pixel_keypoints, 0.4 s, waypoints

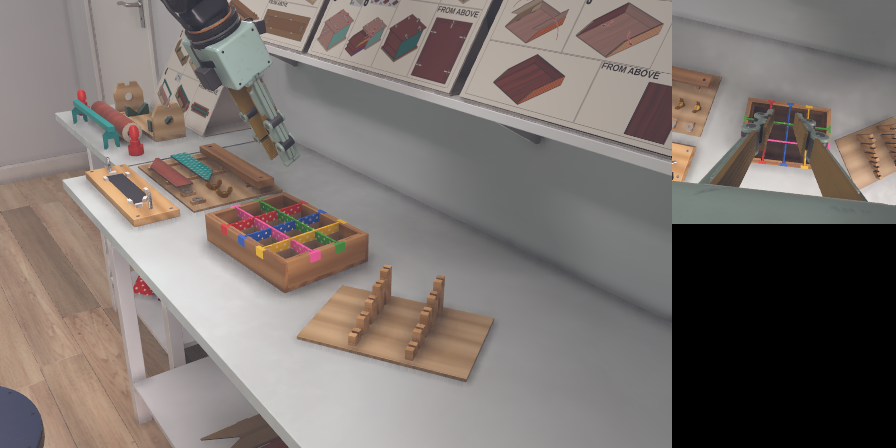R -103 -138 1244, 37 70 61, 62 30 -72, 40. Camera 584, -1 -91 -41

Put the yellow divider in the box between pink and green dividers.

R412303504431378505450390506
